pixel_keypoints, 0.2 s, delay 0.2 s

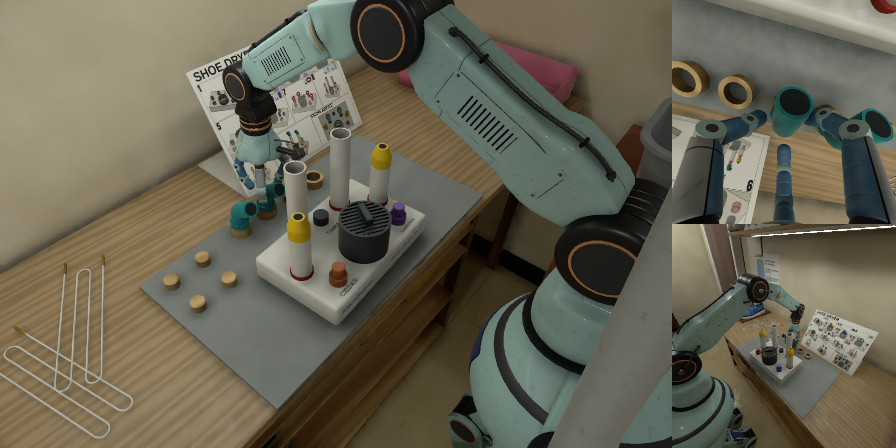R -154 -77 1040, -1 72 70, -82 40 -42, 47, tips 0 -31 147, 27 16 147, -28 16 147. Base. Camera 756, 1 -71 -70

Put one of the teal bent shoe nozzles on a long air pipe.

R423390517439450513417464519t500508500i493496500m506497500 B500500500
